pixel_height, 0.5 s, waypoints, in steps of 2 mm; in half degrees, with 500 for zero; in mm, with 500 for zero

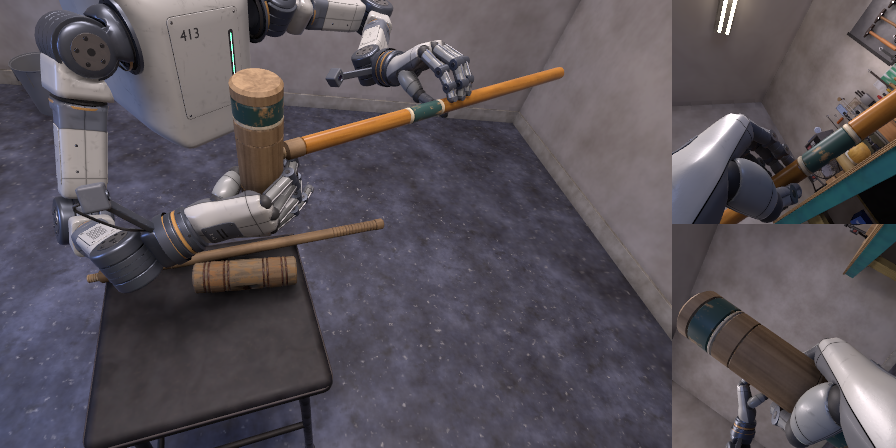R -39 280 370, 40 -27 87, 88 -16 -46, 3, tips 16 37 120, 20 63 123, 5 47 123, -13 55 121, -28 85 110. L 202 248 503, 53 30 -80, -12 95 28, 17, tips 15 -31 124, 21 -62 125, 4 -62 125, -13 -62 121, -27 -59 109. Camera 1245, 9 73 68, 99 -12 0

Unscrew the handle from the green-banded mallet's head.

R279154483500500499497t500514495i501495499m499499500r500500500l501500500 L447100500536498524486t503470487i499515494m500509496r500505498l500500500
